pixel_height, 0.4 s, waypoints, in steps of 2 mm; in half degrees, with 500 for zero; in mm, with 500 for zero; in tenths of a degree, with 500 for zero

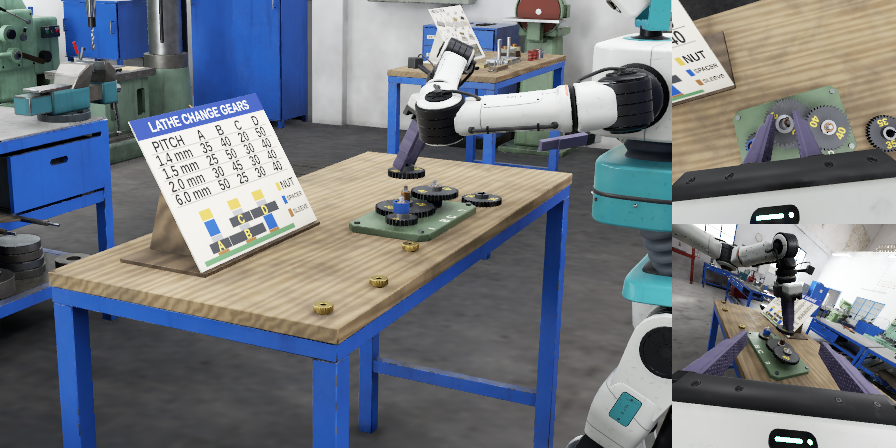R 422 405 2276, -90 7 -43, -44 -22 87, 128. L 149 451 2175, -36 90 27, 59 0 81, 31. Base. Camera 1441, 0 26 97, 100 0 0

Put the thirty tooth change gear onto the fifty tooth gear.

R525132518500500500500 L403174480501501500469 B500500500
